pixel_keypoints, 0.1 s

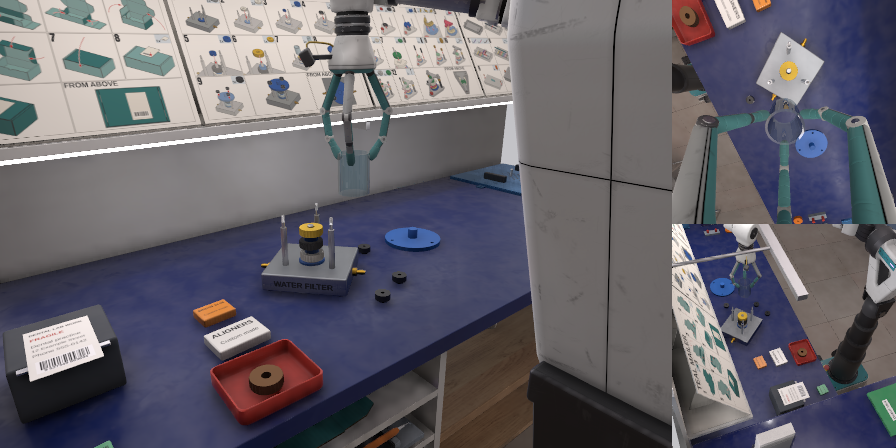R 32 -125 828, 2 94 34, 18 -34 92, 53, tips 0 -32 199, 29 17 199, -29 17 199. Base. Camera 408, -2 -94 -35

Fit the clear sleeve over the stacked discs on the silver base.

R480305487477412497485402481t500512497i483489495m516491496 B500500500
